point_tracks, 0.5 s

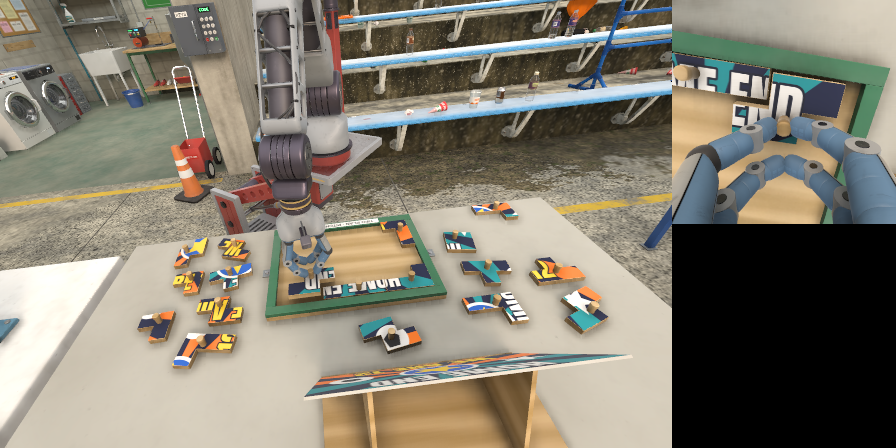R -60 89 665, 10 81 58, -96 23 -17, 8, tips 19 -12 146, 18 12 146, -18 6 144, -18 -6 144. Base. Camera 1335, -8 -79 -61
0: (298.6, 218.7, 0.596)
1: (314.0, 261.8, 0.667)
2: (301.4, 265.2, 0.663)
3: (0.019, -0.012, 0.146)
4: (0.018, 0.012, 0.146)
5: (-0.018, 0.006, 0.144)
6: (-0.018, -0.006, 0.144)
base: (0.000, 0.000, 0.000)

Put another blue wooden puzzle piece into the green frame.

0: (298.9, 220.9, 0.601)
1: (313.1, 264.2, 0.671)
2: (304.3, 266.6, 0.668)
3: (0.019, -0.002, 0.142)
4: (0.018, -0.002, 0.140)
5: (-0.018, -0.004, 0.139)
6: (-0.018, 0.004, 0.139)
